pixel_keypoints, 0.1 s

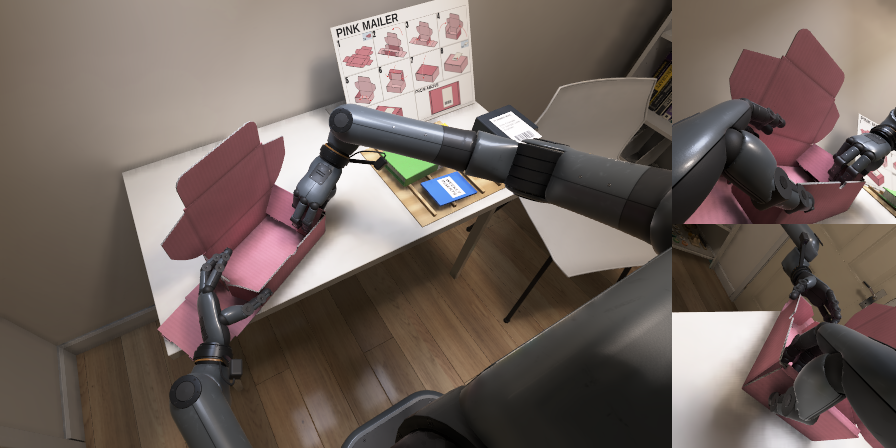R -53 -17 844, -21 59 78, -56 58 -59, 33, tips 17 29 123, 27 80 125, 6 78 124, -13 42 62. L -171 105 718, 54 -51 67, 71 70 -4, 92, tips 21 -1 124, 29 -108 123, 6 -112 122, -19 -113 117. Base. Camera 1501, 0 -59 -81

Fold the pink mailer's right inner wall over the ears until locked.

R487430508481481495472493506t501511497i500493499m500494499r500499499 L362645506430611504392553506t500499500i500500500m500500500r500503501
